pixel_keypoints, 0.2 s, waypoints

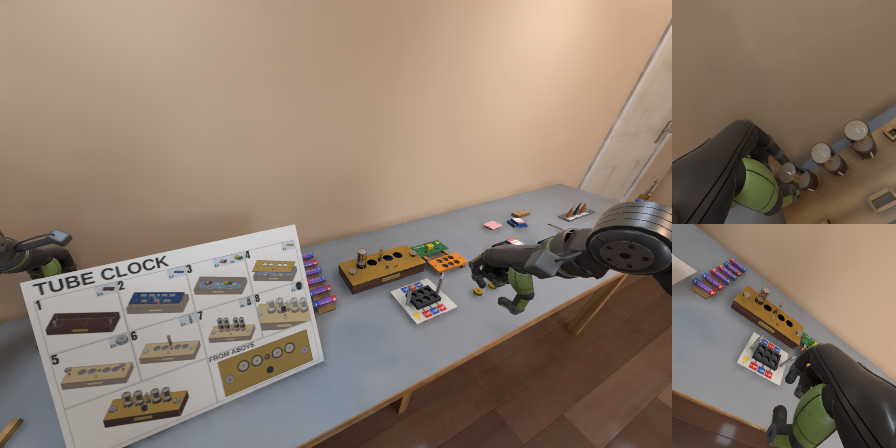R 290 136 453, 1 86 51, -31 -48 82, 17, tips 17 24 106, 17 70 108, 6 44 74, -10 41 66, -22 39 60. L -642 148 587, -1 86 52, 42 47 -78, 12, tips 15 -28 125, 15 -65 125, 7 -44 65, -10 -40 58, -21 -40 53. Base. Camera 1327, 0 -86 -52

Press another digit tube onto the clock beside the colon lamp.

R676528501660616506646597496t500499500i499501500m500500499r500500500l500500500 L202524488231588498235580482t501488497i502511497m500500498r500500500l500499499 B500500500
